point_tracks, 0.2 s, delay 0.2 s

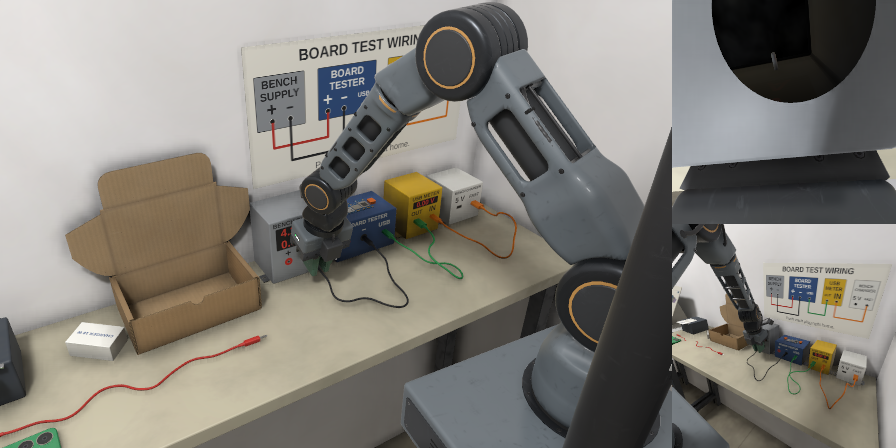R -36 72 1001, -14 71 69, 86 -26 43, 15. Base. Camera 623, 0 -86 -51
0: (323.3, 215.6, 0.918)
1: (307.3, 264.5, 0.993)
2: (323.7, 259.1, 1.008)
base: (0.000, 0.000, 0.000)

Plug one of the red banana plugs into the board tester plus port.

0: (323.1, 212.1, 0.910)
1: (306.6, 261.8, 0.985)
2: (324.6, 256.0, 1.001)
